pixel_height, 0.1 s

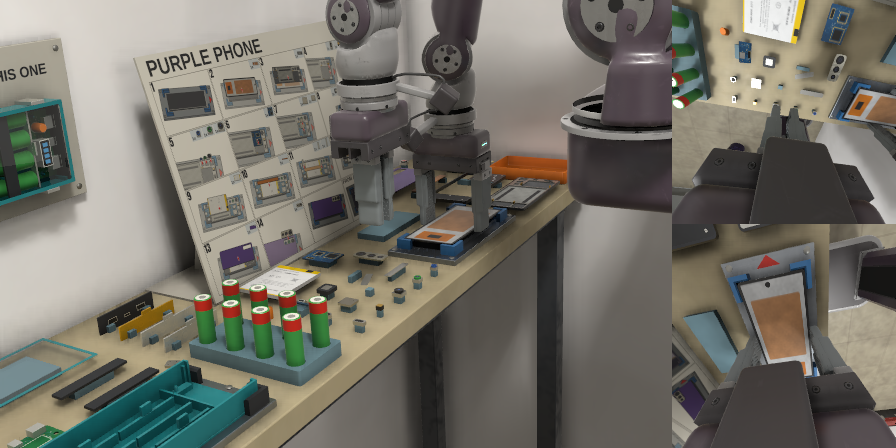R 138 365 1114, 1 100 0, 83 -1 -56, 71. L 25 290 930, 0 100 0, 55 0 84, 12. Base. Camera 394, -2 31 95, 100 7 0

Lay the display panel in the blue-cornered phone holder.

R453220024500500500490 L375211103 B500500500
